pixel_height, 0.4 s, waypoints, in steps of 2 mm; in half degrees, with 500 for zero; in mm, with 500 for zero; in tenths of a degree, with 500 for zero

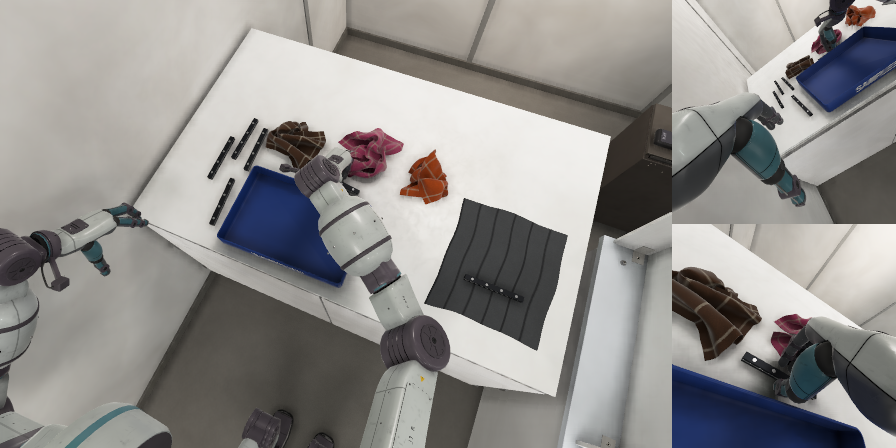R -42 1020 539, -1 100 0, 48 0 88, 24, tips 22 36 153, 29 80 154, 6 80 154. L -560 860 284, 0 100 0, -45 0 -89, 119, tips 21 13 152, 30 -130 154, 6 -130 154. Base. Camera 1847, -4 93 36, 100 4 0

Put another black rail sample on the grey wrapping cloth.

R335179412500500500501t500500500i500500500m500501500 L122244493 B500500500
